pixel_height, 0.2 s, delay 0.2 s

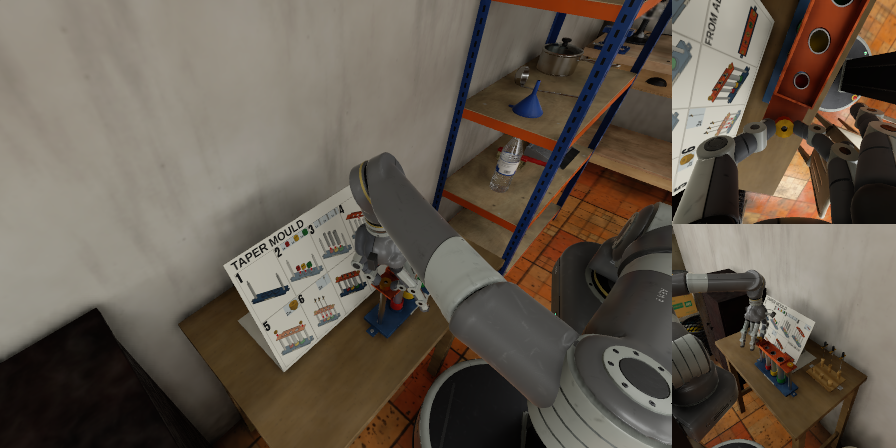R 103 636 478, 12 99 3, 90 -10 -42, 19, tips 0 -22 174, 30 95 176, 0 20 178, -30 95 176. Base. Camera 822, -1 69 72, 100 1 0

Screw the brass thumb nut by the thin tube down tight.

R385280186504597506485t500523490m500460477r500499500 B500500500
